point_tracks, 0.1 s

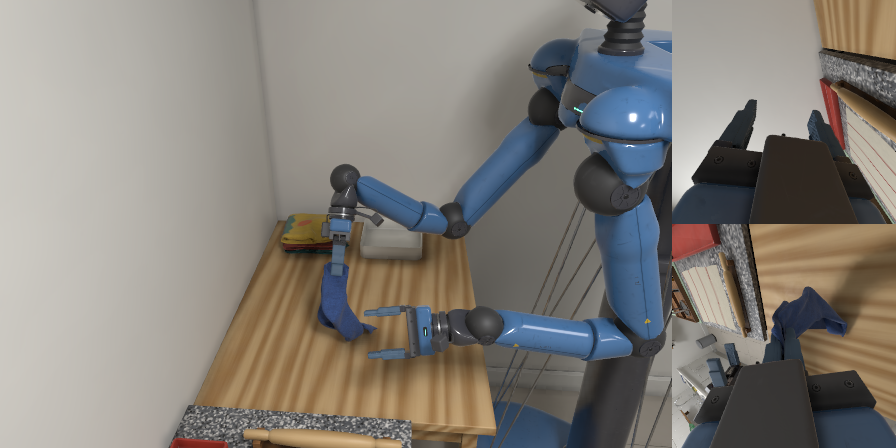R 2 113 1275, -9 99 -6, 3 6 100, 8. L 74 225 1081, -99 10 14, 9 99 -9, 74. Base. Camera 937, -5 -88 -48
0: (340.5, 220.4, 1.282)
1: (335.7, 270.0, 1.261)
2: (336.1, 269.6, 1.289)
10: (430.3, 328.5, 1.065)
11: (373.4, 356.0, 1.077)
12: (368.9, 309.9, 1.085)
base: (0.000, 0.000, 0.000)

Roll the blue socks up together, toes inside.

0: (336.6, 209.8, 1.285)
1: (330.5, 258.1, 1.254)
2: (331.1, 259.1, 1.279)
10: (431.2, 326.4, 1.072)
11: (374.5, 354.4, 1.082)
12: (370.4, 306.9, 1.096)
